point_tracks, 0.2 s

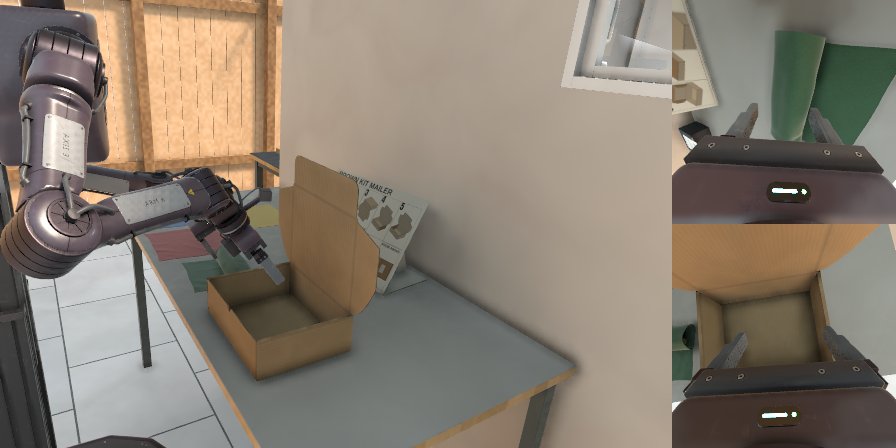R -149 93 1045, 45 71 55, 47 33 -82, 110. L -329 67 1427, 38 76 53, -79 56 -23, 73. Base. Camera 1461, 6 -94 -34
0: (236.2, 226.6, 0.979)
1: (256.8, 253.9, 1.098)
2: (277.9, 278.0, 0.992)
10: (203.6, 214.6, 1.363)
11: (211.4, 254.4, 1.416)
12: (237.9, 236.5, 1.438)
base: (0.000, 0.000, 0.000)

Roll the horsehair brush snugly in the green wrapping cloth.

0: (236.3, 226.6, 0.979)
1: (256.8, 253.9, 1.098)
2: (277.9, 278.0, 0.992)
10: (210.6, 211.8, 1.370)
11: (212.2, 252.8, 1.416)
12: (240.6, 238.2, 1.444)
